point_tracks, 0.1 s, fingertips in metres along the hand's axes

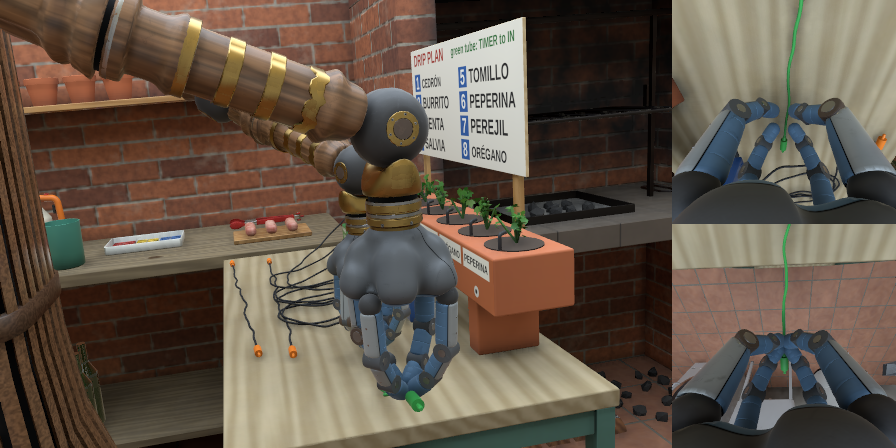R 78 177 678, 8 98 20, 80 5 -60, 2, tips 0 -10 177, 9 0 176, 1 12 177, -11 -1 177. L 62 187 1027, 9 98 20, -60 21 -77, 26, tips 0 22 179, 23 0 179, 0 -23 179, -23 0 179. Base. Camera 434, -9 -98 -20
0: (397.3, 277.8, 0.654)
1: (395.5, 378.0, 0.684)
2: (412.9, 382.2, 0.671)
3 thumb: (0.000, -0.010, 0.177)
4 index: (0.009, 0.000, 0.176)
5 middle: (0.001, 0.012, 0.177)
6 ring: (-0.011, -0.001, 0.177)
10: (365.9, 265.3, 1.003)
11: (363.8, 337.8, 1.009)
12: (378.6, 328.3, 1.044)
13 thumb: (0.000, 0.022, 0.179)
14 index: (0.023, 0.000, 0.179)
15 middle: (0.000, -0.023, 0.179)
16 ring: (-0.023, 0.000, 0.179)
base: (0.000, 0.000, 0.000)

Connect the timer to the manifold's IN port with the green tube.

0: (397.1, 277.7, 0.654)
1: (396.2, 378.1, 0.684)
2: (411.7, 381.8, 0.672)
3 thumb: (0.000, 0.004, 0.168)
4 index: (-0.011, 0.000, 0.163)
5 middle: (0.000, -0.010, 0.162)
6 ring: (0.011, 0.000, 0.162)
10: (365.8, 265.4, 1.002)
11: (363.6, 338.0, 1.009)
12: (378.5, 328.4, 1.044)
13 thumb: (0.000, 0.023, 0.178)
14 index: (0.024, 0.000, 0.179)
15 middle: (0.000, -0.022, 0.179)
16 ring: (-0.022, 0.000, 0.179)
